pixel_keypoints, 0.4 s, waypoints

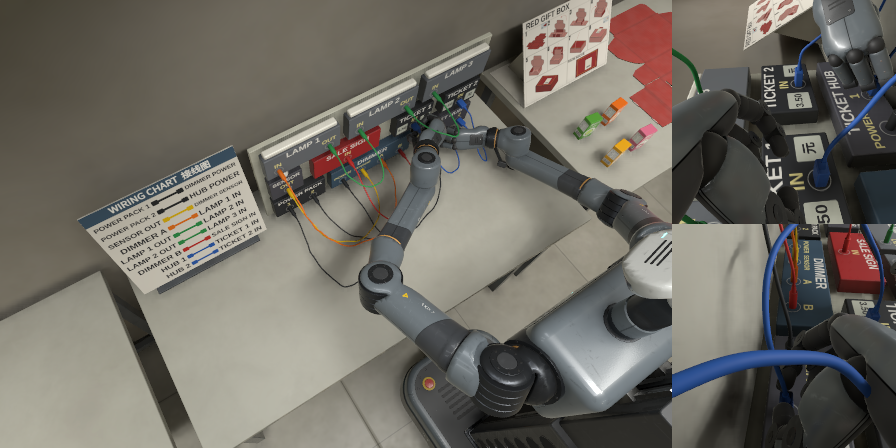R 357 -285 1509, -46 -40 79, -89 25 -39, 3, tips 17 31 108, 25 58 108, 6 44 76, -13 40 67. L 239 -274 1338, -38 -43 82, -79 61 -5, 15, tips 18 -25 108, 26 -68 109, 6 -44 75, -13 -40 67. Base. Camera 1279, 0 -43 -90

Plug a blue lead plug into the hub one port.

R634382500611366499607368501t502516493i499486492m500500497r500500497 L606374500576362500588350500t500500500i500500500m500500500r500500500 B500500500
